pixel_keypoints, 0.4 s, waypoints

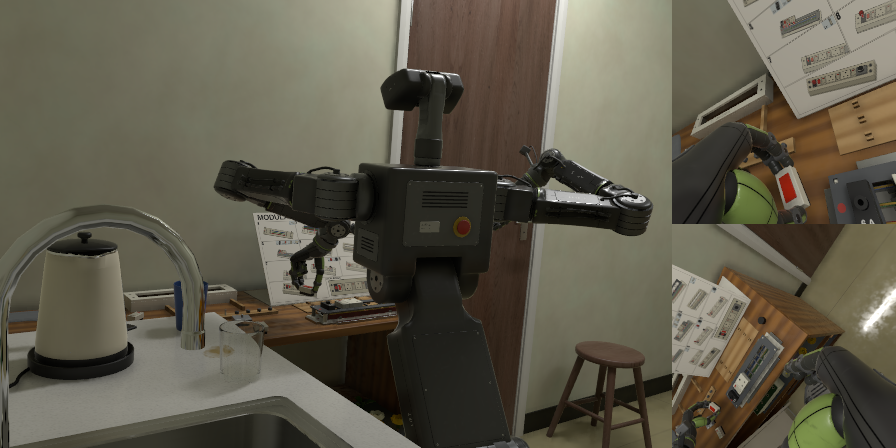R 421 -51 1871, -94 27 -21, 5 72 69, 96, tips 15 -12 123, 21 106 124, 4 106 125, -13 107 122, -28 104 102. L -80 175 1847, -7 99 14, 78 14 -61, 39, tips 15 -20 124, 24 -74 125, 7 -74 125, -10 -43 56, -22 -42 51. Base. Camera 534, 6 -99 -14

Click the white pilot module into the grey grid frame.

R683456500648449500644494500t500500500i500500500m500500500r500500500l500500500 L500539520503603520494597520t504462486i498521494m499520493r500500500l501501501 B500500500
